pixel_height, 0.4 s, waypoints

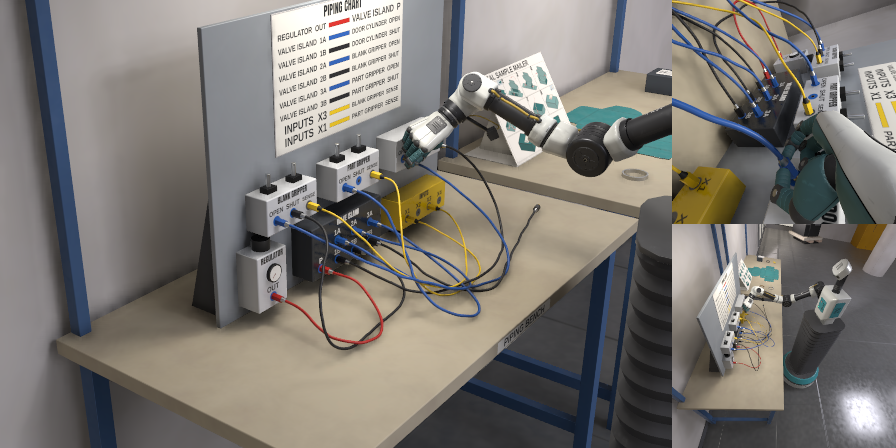R 172 757 2066, -48 83 30, -59 -5 -81, 2, tips 17 34 105, 19 58 108, 6 45 63, -10 43 55, -22 42 50. Base. Camera 963, 0 40 92, 100 1 0

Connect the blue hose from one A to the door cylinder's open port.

R409163210514501520498t501507497i501491494m500500500r500500500l501498502 B500500500
